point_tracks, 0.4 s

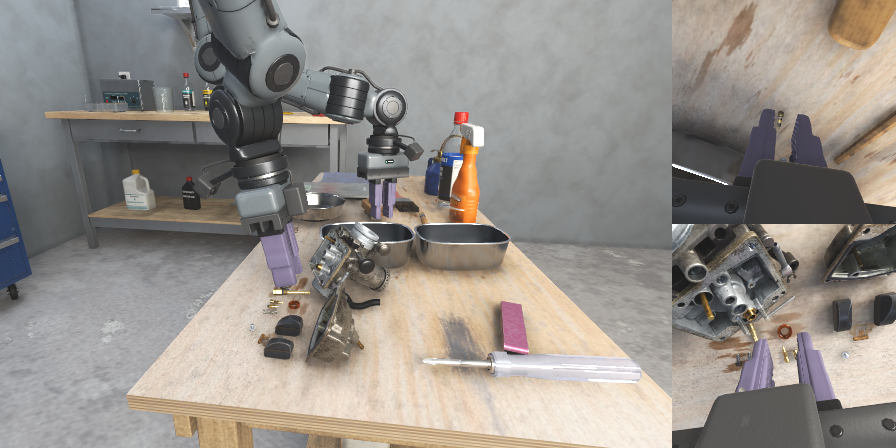R -65 64 503, 20 94 29, -12 31 -94, 24. L 96 -26 782, 0 96 28, 93 -11 35, 18. Base. Camera 276, 1 -95 -32
0: (264.2, 184.3, 0.469)
1: (290.6, 263.3, 0.524)
2: (282.6, 277.6, 0.482)
10: (382.5, 152.8, 0.749)
11: (388.6, 209.8, 0.789)
12: (372.6, 211.5, 0.776)
base: (0.000, 0.000, 0.000)

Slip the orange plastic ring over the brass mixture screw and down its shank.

0: (270.7, 201.7, 0.474)
1: (296.2, 278.0, 0.530)
2: (288.7, 293.4, 0.488)
10: (381.0, 163.8, 0.757)
11: (387.0, 219.6, 0.798)
12: (371.4, 221.6, 0.783)
